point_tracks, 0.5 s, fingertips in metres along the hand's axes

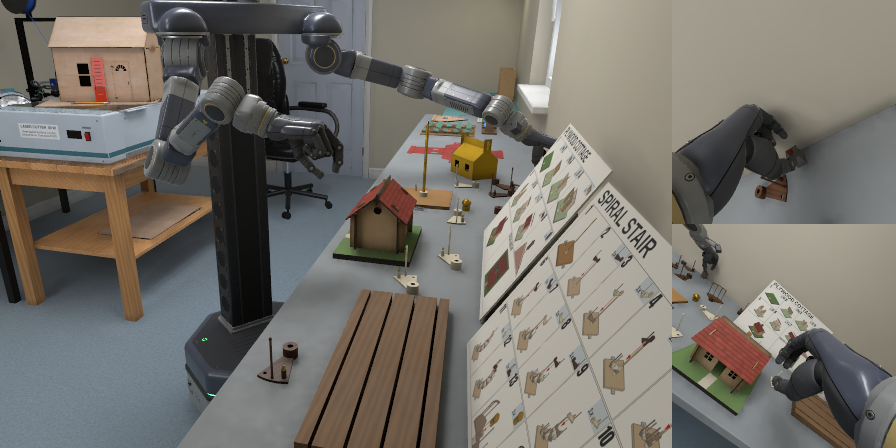R -18 -110 1014, 45 85 28, 89 -40 -22, 19, tips 15 30 124, 24 63 125, 6 64 126, -10 40 66, -21 39 59. L 613 -142 1447, 27 92 30, -95 19 25, 19, tips 15 -23 125, 15 -71 126, 6 -43 74, -10 -40 66, -22 -39 59. Base. Camera 438, 0 -94 -35
0: (297.0, 112.9, 0.981)
1: (317.1, 171.9, 1.018)
2: (334.4, 163.5, 1.010)
3 thumb: (0.015, 0.030, 0.124)
4 index: (0.024, 0.063, 0.125)
5 middle: (0.006, 0.064, 0.126)
6 ring: (-0.010, 0.040, 0.066)
7 little: (-0.021, 0.039, 0.059)
10: (545.2, 131.6, 1.412)
11: (544.1, 174.2, 1.452)
12: (558.6, 171.2, 1.443)
13 thumb: (0.015, -0.023, 0.125)
14 index: (0.015, -0.071, 0.126)
15 middle: (0.006, -0.043, 0.074)
16 ring: (-0.010, -0.040, 0.066)
17 little: (-0.022, -0.039, 0.059)
base: (0.000, 0.000, 0.000)

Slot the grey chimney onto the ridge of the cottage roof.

0: (296.9, 112.9, 0.981)
1: (317.0, 171.9, 1.018)
2: (334.4, 163.5, 1.010)
4 index: (0.024, 0.063, 0.126)
5 middle: (0.006, 0.065, 0.126)
10: (545.8, 131.9, 1.412)
11: (544.6, 174.2, 1.455)
12: (559.1, 171.1, 1.445)
13 thumb: (0.015, -0.022, 0.125)
15 middle: (0.006, -0.043, 0.075)
16 ring: (-0.010, -0.040, 0.067)
17 little: (-0.021, -0.039, 0.059)
